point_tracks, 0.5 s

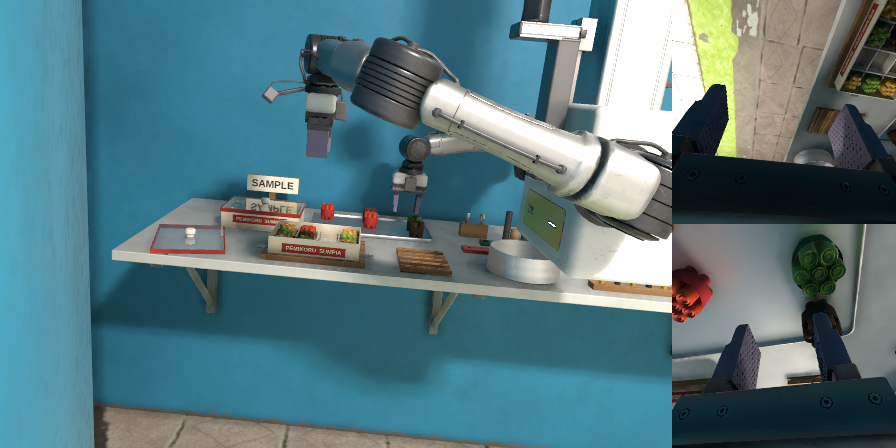R 201 -46 1585, -11 96 24, 99 12 -2, 51. L -33 -147 1067, -8 97 24, 4 -24 97, 94. Base. Camera 407, 8 -97 -24
0: (410.5, 165.9, 1.556)
1: (392.4, 205.6, 1.586)
2: (416.7, 208.5, 1.584)
10: (322.6, 83.7, 1.037)
11: (319.9, 144.2, 1.122)
12: (315.6, 150.5, 1.011)
base: (0.000, 0.000, 0.000)

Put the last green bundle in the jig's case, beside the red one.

0: (419.7, 165.2, 1.593)
1: (402.9, 204.4, 1.623)
2: (426.8, 206.6, 1.621)
10: (322.6, 83.4, 1.037)
11: (319.9, 143.9, 1.122)
12: (315.5, 150.2, 1.011)
